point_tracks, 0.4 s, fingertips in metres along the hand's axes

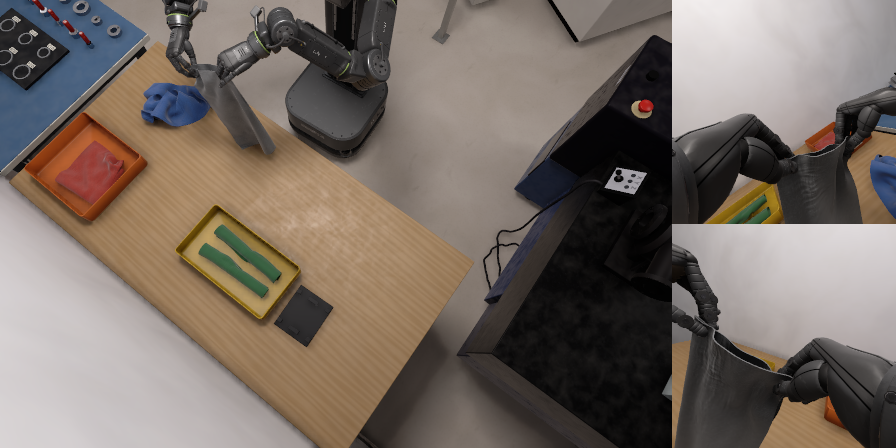R -387 -414 1149, 39 72 58, -49 69 -53, 0, tips 12 36 105, 19 43 106, 3 41 105, -11 38 102, -23 40 92. L -293 -390 1080, -54 26 80, 67 -44 59, 0, tips 14 -31 105, 17 -43 106, 4 -40 106, -10 -38 102, -23 -70 92. Base. Camera 2095, 0 -28 -96
0: (166.7, 29.2, 1.080)
1: (196.5, 70.3, 1.155)
2: (191.6, 74.0, 1.144)
3 thumb: (0.012, 0.036, 0.105)
4 index: (0.019, 0.043, 0.106)
5 middle: (0.003, 0.041, 0.105)
6 ring: (-0.011, 0.038, 0.102)
7 little: (-0.023, 0.040, 0.092)
10: (237.7, 43.4, 0.984)
11: (224.6, 70.8, 1.086)
12: (218.2, 72.5, 1.074)
13 thumb: (0.014, -0.031, 0.105)
14 index: (0.017, -0.043, 0.106)
15 middle: (0.004, -0.040, 0.106)
16 ring: (-0.010, -0.038, 0.102)
17 little: (-0.023, -0.070, 0.092)
base: (0.000, 0.000, 0.000)

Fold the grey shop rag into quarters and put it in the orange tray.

0: (154.7, 4.9, 1.033)
1: (182.9, 50.5, 1.115)
2: (178.4, 53.9, 1.103)
3 thumb: (0.019, 0.074, 0.080)
4 index: (0.015, 0.020, 0.093)
5 middle: (0.005, 0.029, 0.098)
10: (230.8, 26.2, 0.966)
11: (217.6, 56.4, 1.066)
12: (211.1, 58.1, 1.054)
13 thumb: (0.018, -0.068, 0.081)
14 index: (0.015, -0.020, 0.093)
15 middle: (0.005, -0.028, 0.099)
16 ring: (-0.010, -0.039, 0.102)
